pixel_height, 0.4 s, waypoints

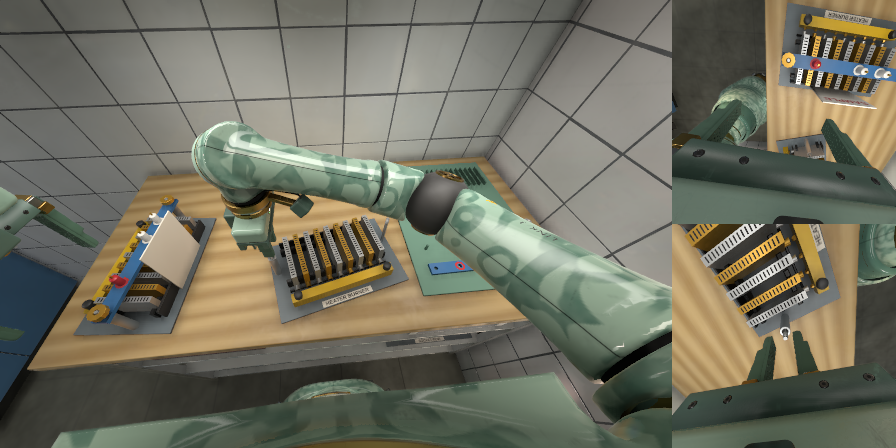R -134 383 241, -1 100 1, 8 1 -100, 25. L -363 268 115, 0 100 1, 8 -1 100, 110. Base. Camera 516, 0 79 61, 100 0 0

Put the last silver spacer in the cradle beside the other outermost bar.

R317229159499516499505 L048280248500500500500 B500500500
